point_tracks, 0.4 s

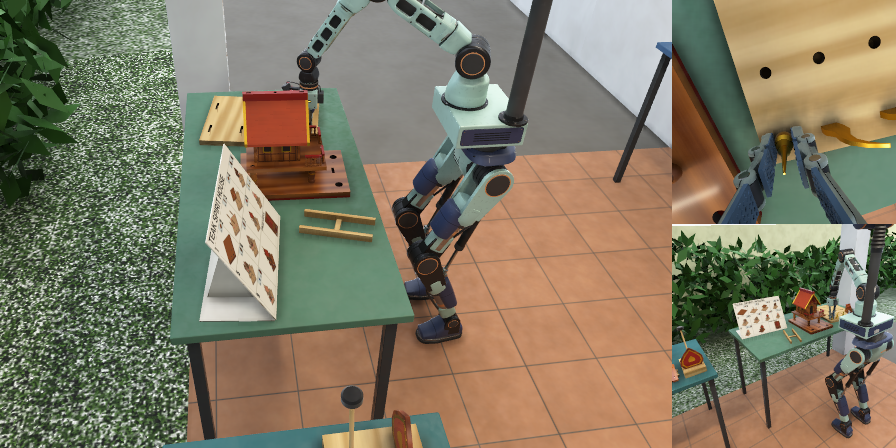R -98 -325 2164, -4 78 63, 0 -63 78, 20. Base. Camera 1903, 4 -77 -63
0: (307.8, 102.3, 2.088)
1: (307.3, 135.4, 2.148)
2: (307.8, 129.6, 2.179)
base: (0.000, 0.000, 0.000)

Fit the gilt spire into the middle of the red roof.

0: (307.7, 93.2, 2.065)
1: (307.4, 125.5, 2.133)
2: (307.6, 122.6, 2.148)
